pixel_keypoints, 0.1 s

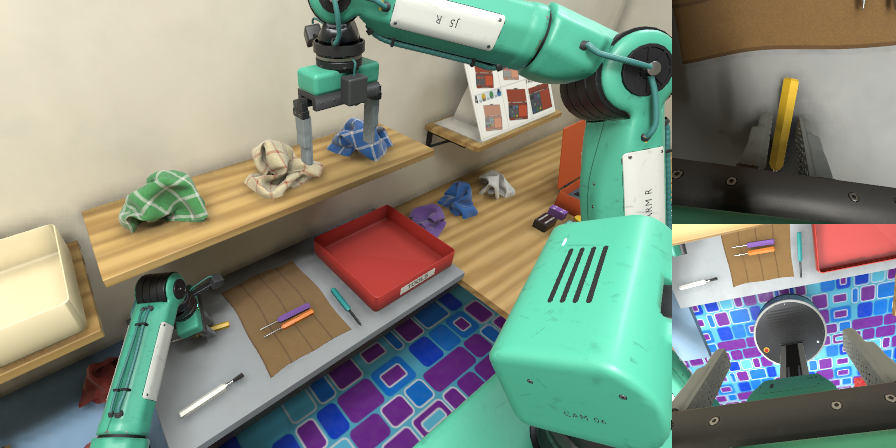R 5 -124 586, 1 79 61, 81 -36 46, 110. L -307 251 898, 18 57 80, 37 71 -60, 24. Base. Camera 1605, -1 -79 -61

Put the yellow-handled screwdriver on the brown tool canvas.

R502262500468398500534366500 L348624500374660506373646495 B500500500
